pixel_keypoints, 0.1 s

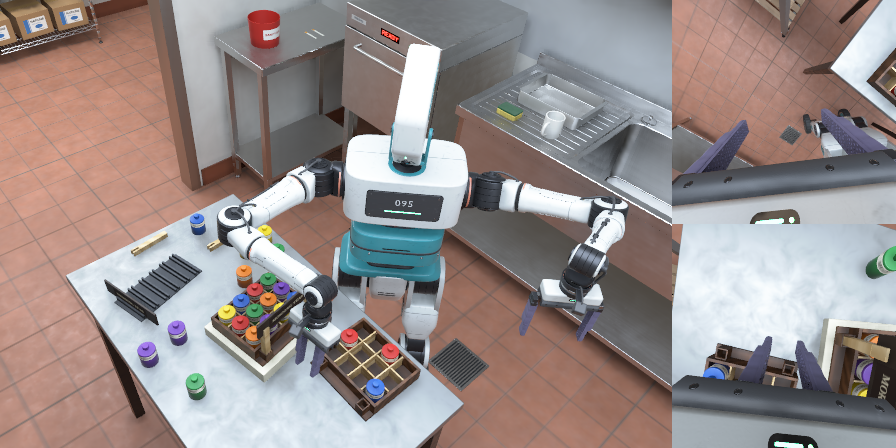R -73 357 1469, -15 79 60, -73 -49 47, 42. L 530 265 1426, -4 72 69, -99 -9 4, 128. Base. Camera 1406, 4 -72 -69

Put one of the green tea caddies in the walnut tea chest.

R454676482458735484442711486 L728613500 B500500500
